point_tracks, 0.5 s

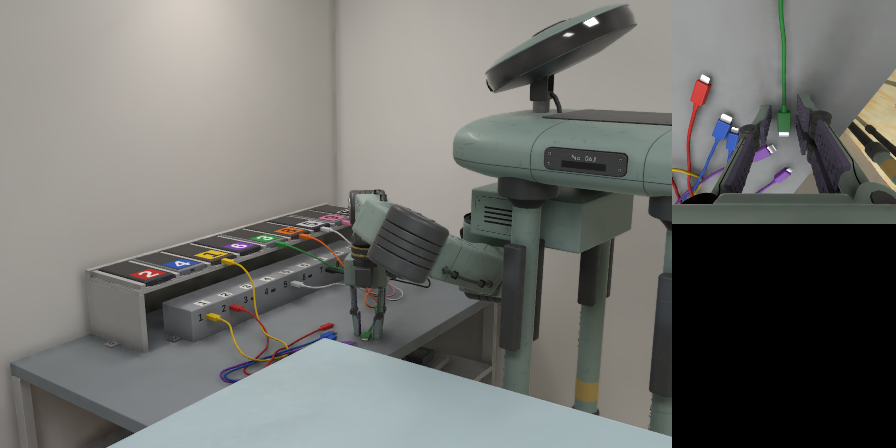R 64 207 1484, 1 97 23, 97 4 -22, 29. Base. Camera 570, -2 -97 -23
0: (366.5, 268.7, 1.456)
1: (354.7, 325.2, 1.489)
2: (378.8, 326.9, 1.478)
base: (0.000, 0.000, 0.000)

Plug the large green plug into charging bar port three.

0: (366.6, 268.8, 1.456)
1: (361.8, 325.7, 1.486)
2: (371.7, 326.4, 1.481)
